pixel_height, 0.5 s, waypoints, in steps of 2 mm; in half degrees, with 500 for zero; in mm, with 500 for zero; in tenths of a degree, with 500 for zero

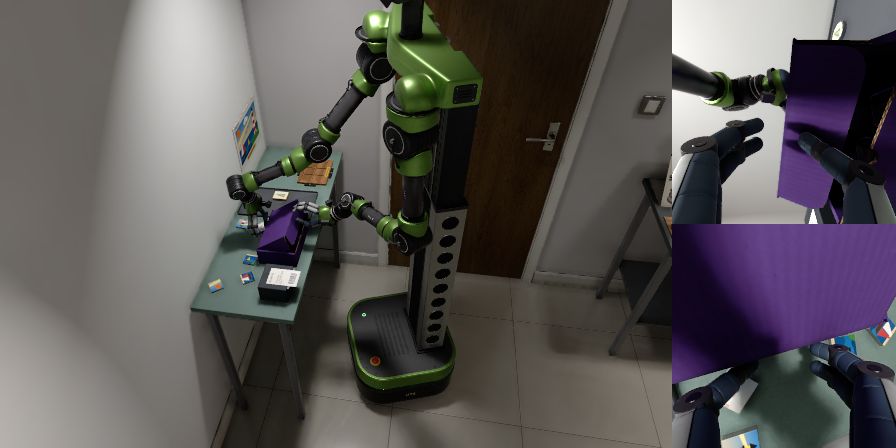R -369 1450 1487, 19 93 -31, -31 -24 -92, 55, tips 0 -37 146, 12 36 146, -12 36 147. L -210 1350 1460, -99 6 16, 6 100 -1, 37, tips 0 24 144, 12 -30 147, -12 -30 147. Base. Camera 2364, -3 69 72, 100 4 0

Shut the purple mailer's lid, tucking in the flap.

R261229457500501499501t500499499i500500500m500500500 L297221488492500453496t500500502i500505499m500505499 B500500500
